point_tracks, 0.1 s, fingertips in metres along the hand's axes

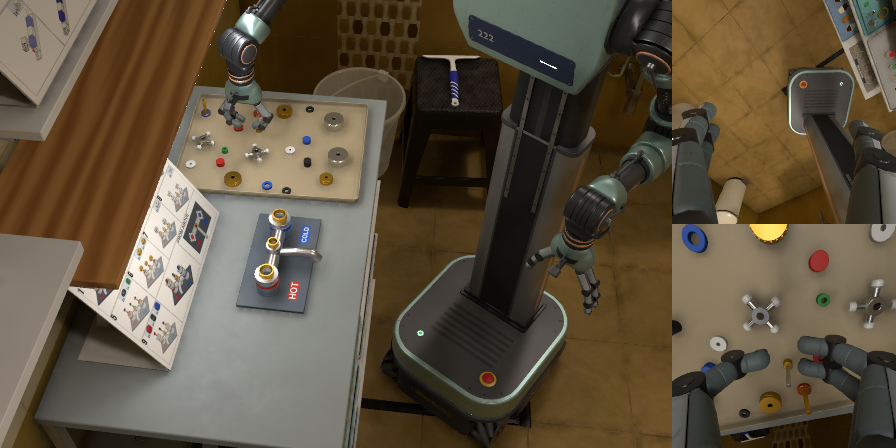R -215 -238 1940, 1 65 76, -94 -26 23, 24, tips 0 -21 129, 12 20 131, -12 20 131. L 460 123 1629, 0 64 77, -72 -54 44, 126, tips 0 75 145, 12 -74 147, -12 -74 147. Base. Camera 2244, -1 -65 -76
0: (242.1, 87.0, 1.849)
1: (255.1, 127.5, 1.935)
2: (238.7, 123.4, 1.945)
3 thumb: (0.000, -0.021, 0.129)
4 index: (0.012, 0.020, 0.131)
5 middle: (-0.012, 0.020, 0.131)
10: (573.3, 247.0, 1.536)
11: (530.2, 262.8, 1.661)
12: (590.3, 303.8, 1.596)
13 thumb: (0.000, 0.075, 0.145)
14 index: (0.012, -0.074, 0.147)
15 middle: (-0.012, -0.074, 0.147)
base: (0.000, 0.000, 0.000)

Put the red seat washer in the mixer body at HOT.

0: (234.7, 83.1, 1.887)
1: (246.7, 124.0, 1.971)
2: (232.2, 117.9, 1.986)
4 index: (0.012, 0.019, 0.130)
5 middle: (-0.012, 0.019, 0.130)
10: (573.3, 247.0, 1.536)
11: (530.3, 262.9, 1.661)
12: (590.3, 303.8, 1.596)
